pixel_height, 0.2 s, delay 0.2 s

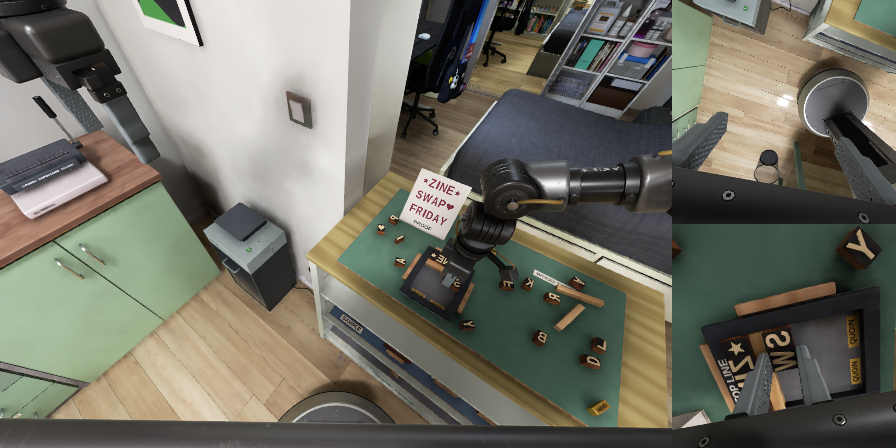R 283 588 318, 0 100 0, -61 0 -80, 26. L -266 177 286, 0 100 0, 85 0 -53, 110. Camera 626, 0 77 64, 100 0 0

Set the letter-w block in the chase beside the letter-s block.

R450276038500500499515 L114134449
